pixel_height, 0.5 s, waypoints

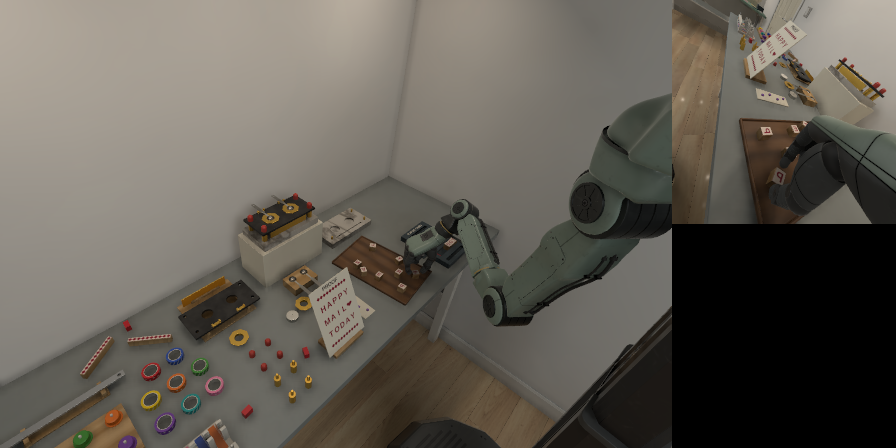R 327 890 896, 0 100 0, -99 0 -12, 16, tips 19 32 149, 21 80 150, 8 52 89, -13 49 79. Base. Camera 931, 3 62 79, 100 -5 0

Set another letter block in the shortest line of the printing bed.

R415270034500500500498t500502500i500498500m500500500r500500500
